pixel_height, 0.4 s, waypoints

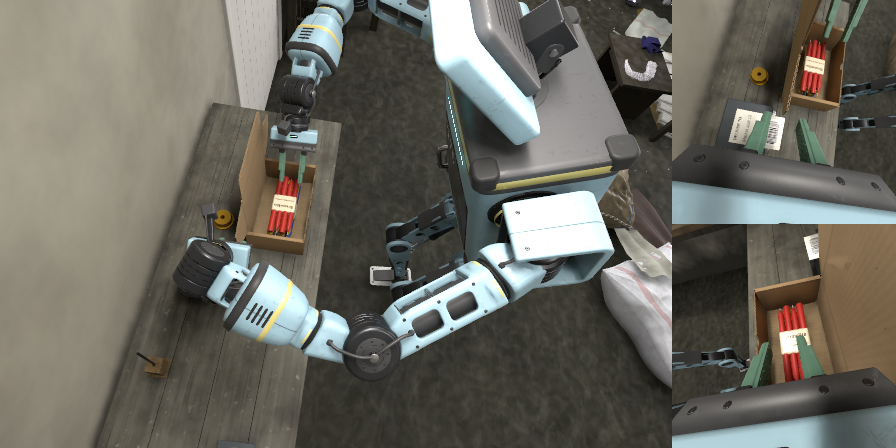R -22 888 573, -4 74 -67, -100 0 6, 35. L -137 821 352, 7 83 56, 99 0 -12, 35. Base. Camera 1022, 9 89 45, 99 -10 0

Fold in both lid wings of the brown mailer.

R300130205493495501500 L231244202
